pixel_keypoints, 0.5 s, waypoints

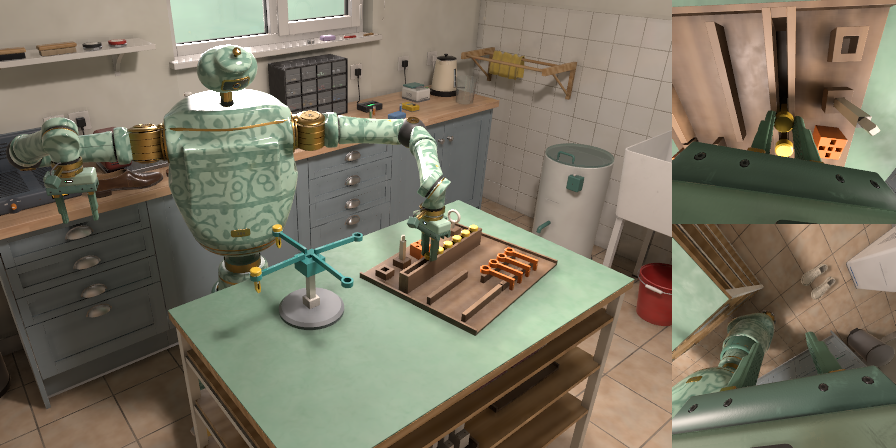R -641 -19 1401, 0 88 48, -97 11 -20, 60. L 267 86 1601, 2 89 46, -52 -39 76, 25. Base. Camera 904, -1 -88 -47

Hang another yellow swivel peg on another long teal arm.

R234421500 L594451474590507469595512480 B500500500
